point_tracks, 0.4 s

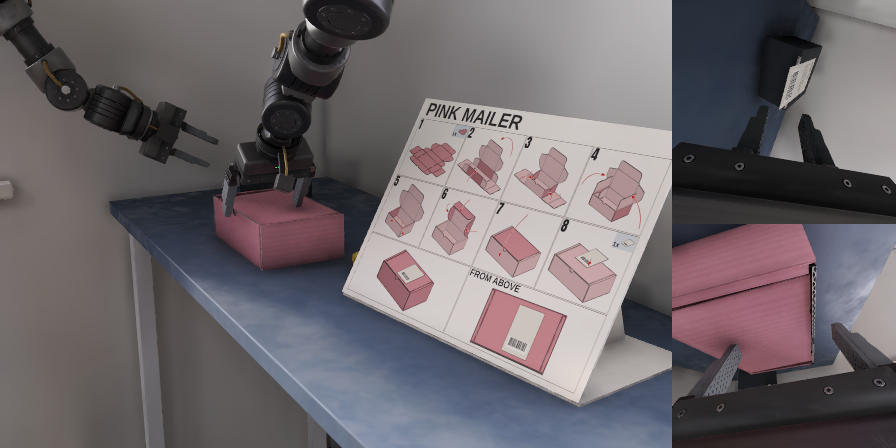R -117 -34 1369, -23 66 72, -90 14 -41, 110. L -256 -144 1687, 83 35 44, 38 -93 3, 38. Base. Camera 406, -1 -97 -26
0: (275.4, 148.2, 1.283)
1: (299.3, 196.8, 1.396)
2: (223.7, 207.0, 1.343)
10: (150.4, 126.5, 1.634)
11: (211.6, 137.2, 1.687)
12: (200.6, 164.1, 1.686)
base: (0.000, 0.000, 0.000)

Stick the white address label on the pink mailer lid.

0: (275.8, 149.7, 1.284)
1: (299.0, 198.9, 1.397)
2: (223.4, 208.2, 1.343)
10: (175.3, 138.5, 1.671)
11: (233.3, 152.1, 1.723)
12: (225.4, 171.3, 1.722)
